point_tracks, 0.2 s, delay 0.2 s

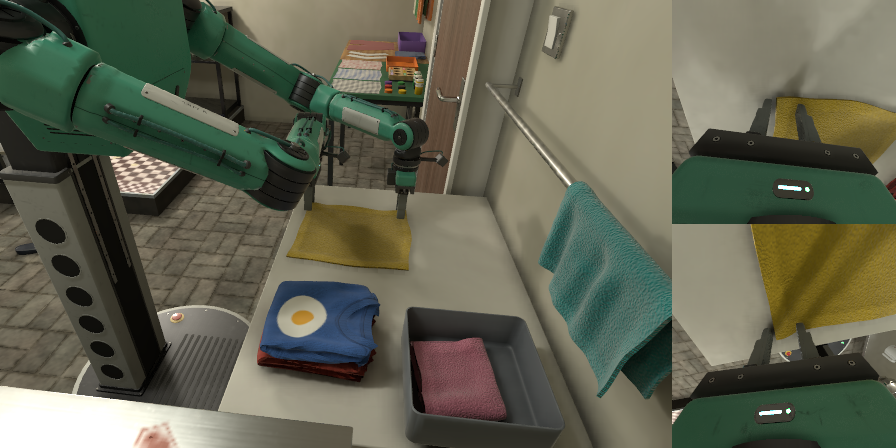R -73 -59 1099, -4 88 48, -10 47 -88, 36. L 174 -37 1076, -3 88 48, -10 47 -88, 36. Base. Camera 571, 3 -83 -55
0: (309.0, 159.8, 1.042)
1: (310.0, 197.2, 1.123)
2: (306.8, 205.8, 1.074)
10: (404.7, 167.3, 1.018)
11: (400.0, 214.1, 1.051)
12: (399.1, 204.9, 1.100)
base: (0.000, 0.000, 0.000)

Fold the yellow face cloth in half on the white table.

0: (309.2, 161.1, 1.042)
1: (310.0, 198.8, 1.121)
2: (307.1, 206.6, 1.077)
10: (404.7, 168.1, 1.018)
11: (399.9, 214.5, 1.053)
12: (399.1, 206.1, 1.097)
